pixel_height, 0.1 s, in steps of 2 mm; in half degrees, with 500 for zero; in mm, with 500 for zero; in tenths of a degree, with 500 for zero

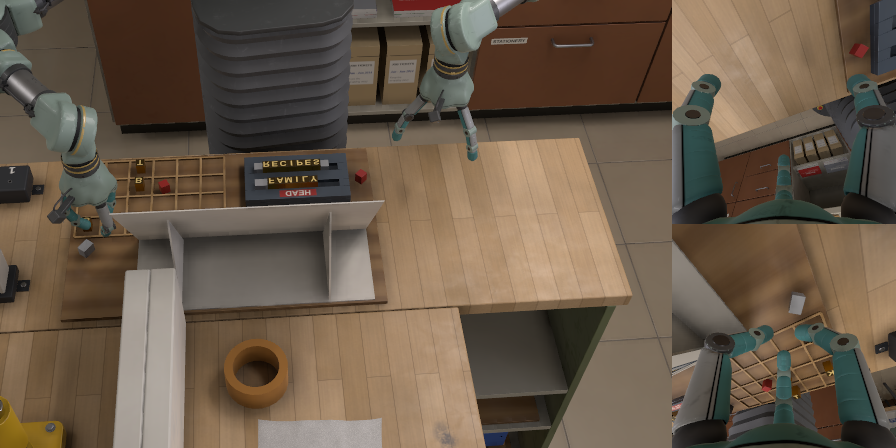R -392 1294 1019, 1 100 0, -60 0 80, 30, tips 0 -23 146, 20 11 147, -20 12 147. L 224 1223 1195, 0 100 0, -98 0 -19, 142, tips 0 82 147, 71 -41 147, -71 -41 147. Base. Camera 2214, 2 78 62, 100 -2 0

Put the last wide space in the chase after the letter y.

R081235453499518501500t500500501i500501500m500500500 L439128495500500500500 B500500500
